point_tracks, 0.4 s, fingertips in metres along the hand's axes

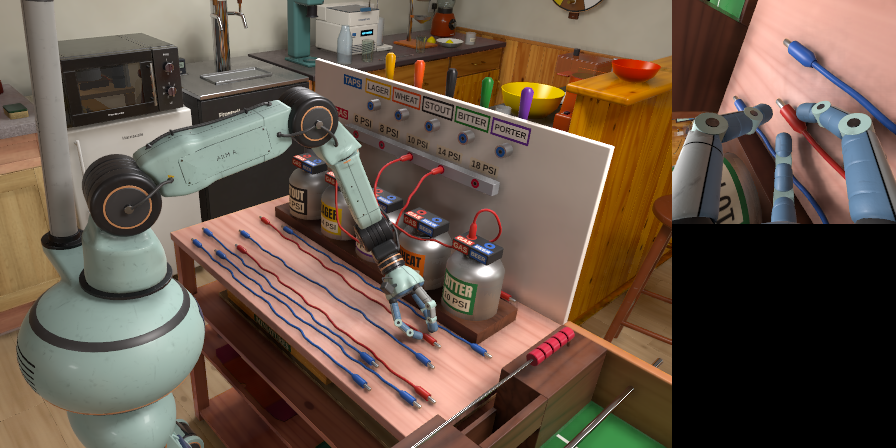R 205 235 1286, 46 86 -22, -42 43 80, 29, tips 0 -21 147, 20 11 147, -20 11 147. Base. Camera 844, 3 -88 -47
0: (399.9, 280.5, 1.313)
1: (431.9, 324.4, 1.267)
2: (420.1, 330.5, 1.306)
3 thumb: (0.000, -0.021, 0.147)
4 index: (0.020, 0.011, 0.147)
5 middle: (-0.020, 0.011, 0.147)
base: (0.000, 0.000, 0.000)

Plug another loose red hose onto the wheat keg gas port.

0: (399.5, 287.7, 1.321)
1: (431.0, 331.6, 1.276)
2: (420.0, 337.2, 1.312)
3 thumb: (0.000, -0.020, 0.147)
4 index: (0.018, 0.010, 0.147)
5 middle: (-0.018, 0.011, 0.147)
